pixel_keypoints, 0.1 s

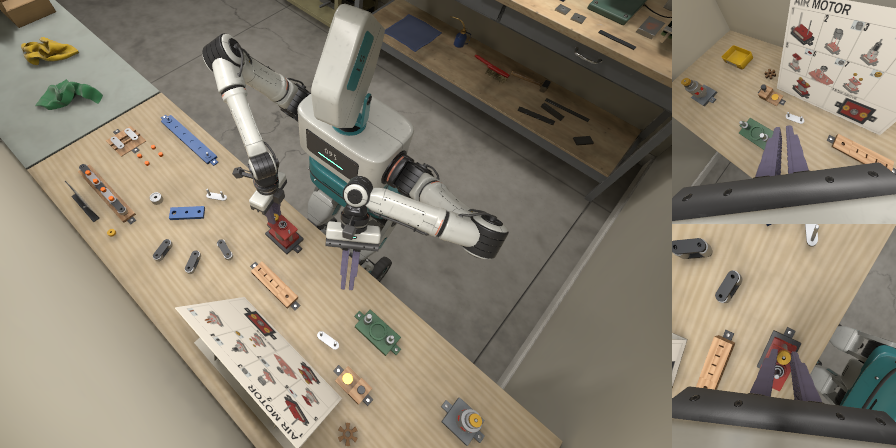R -199 -26 1199, -3 48 87, 44 -78 45, 25. L 30 156 974, -8 89 44, -99 -10 2, 9. Base. Camera 1151, 3 -48 -88

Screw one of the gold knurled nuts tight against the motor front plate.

R433456500432497498442476503 L515528500503586500517588500 B500500500
